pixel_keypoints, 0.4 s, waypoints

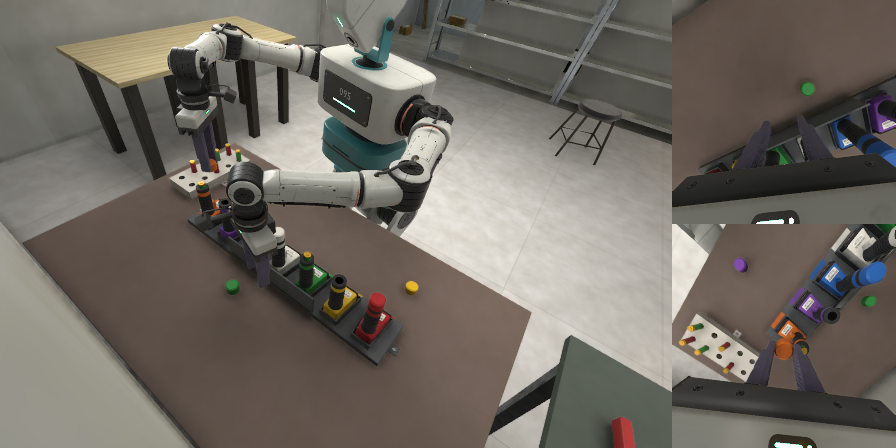R -347 -167 897, -9 70 71, -12 70 -71, 33. L -181 112 761, -8 71 70, -56 -62 55, 50. Base. Camera 747, 9 -71 -70

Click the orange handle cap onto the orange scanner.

R353362470365420460361426485 L391528572389565556407588572 B500500500
